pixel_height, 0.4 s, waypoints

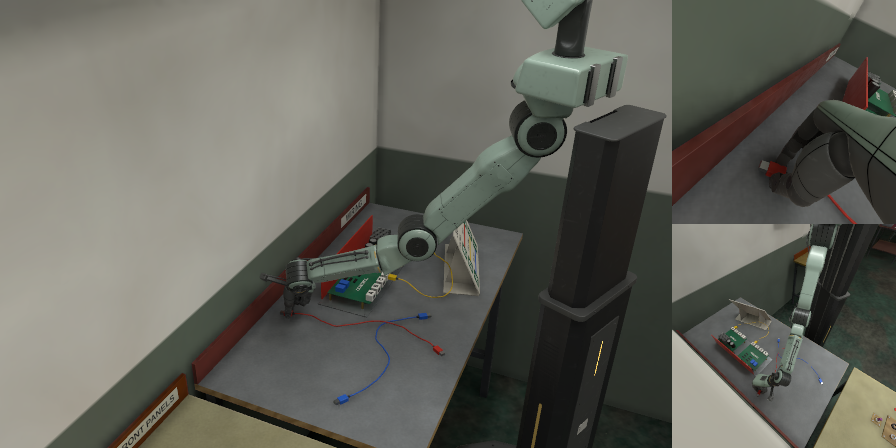R -152 1201 1657, -24 97 6, 25 0 97, 3, tips 19 40 148, 21 72 150, 8 53 83, -13 49 74. Base. Camera 1221, 0 48 88, 100 1 0

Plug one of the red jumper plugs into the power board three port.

R289307028500500500497t501509498i501492498m500500495r500501496 B500500500
